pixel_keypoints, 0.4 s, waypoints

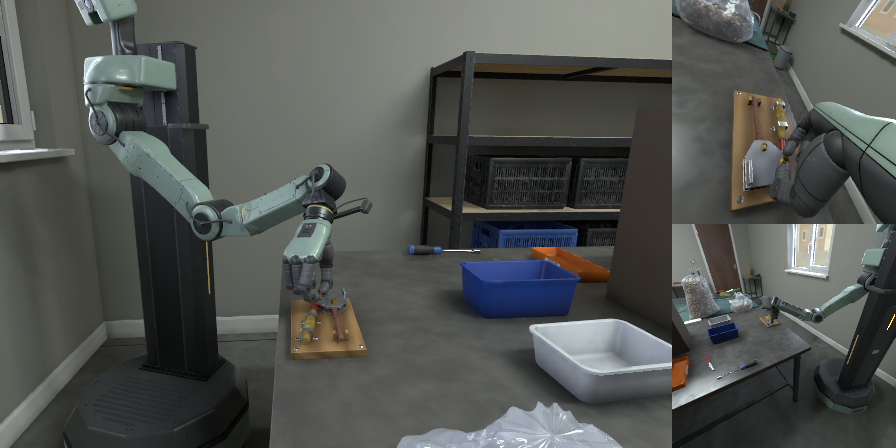R -36 154 832, 11 99 13, -46 17 -87, 5, tips 22 39 128, 24 73 130, 8 52 89, -13 48 79. Base. Camera 361, 1 -98 -22

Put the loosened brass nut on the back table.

R475525500483608497479613503t500505500i500496500m500500500r500500500
